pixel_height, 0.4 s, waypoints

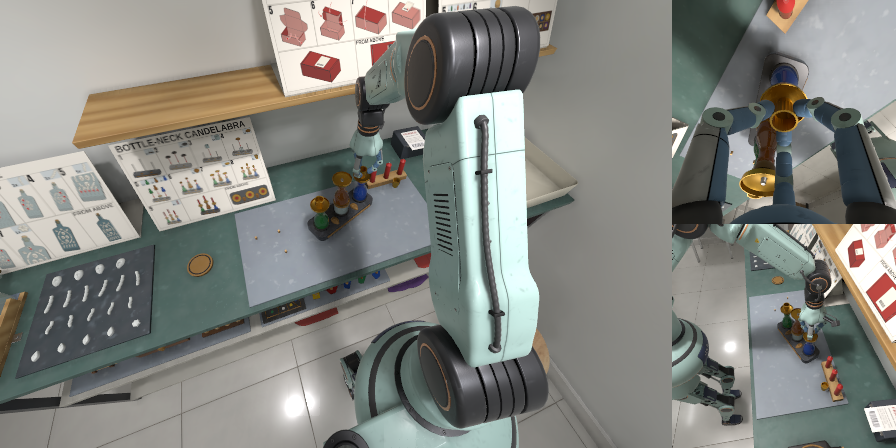R 87 568 577, 0 100 0, 48 0 -88, 23, tips 0 -20 146, 17 9 146, -17 10 147. Base. Head -20 57. Camera 746, 0 84 54, 100 0 0

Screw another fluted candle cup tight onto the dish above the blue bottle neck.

R362169177500463500508t500495500i502502500m496502500 B500500500
